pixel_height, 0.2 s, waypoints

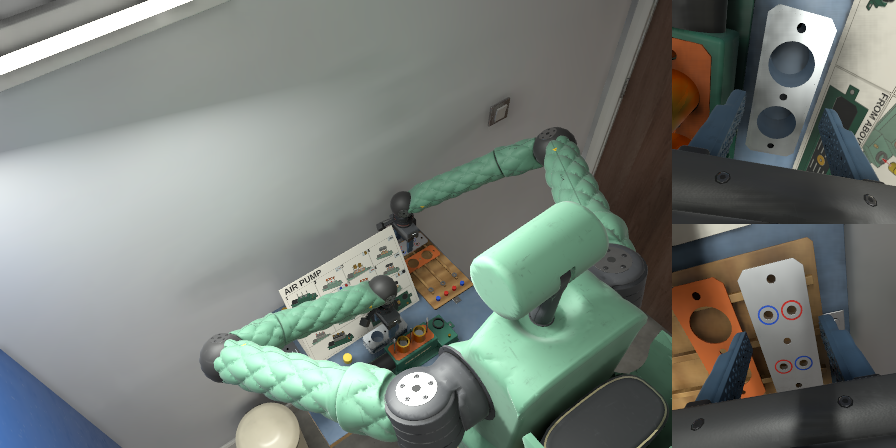R 83 1581 1217, 0 100 0, -54 0 84, 59. L -4 1560 872, 0 100 0, -54 0 84, 65. Base. Camera 1636, -8 76 64, 99 10 0

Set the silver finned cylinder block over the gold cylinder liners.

R403242055 L384325074500500500500 B500500500
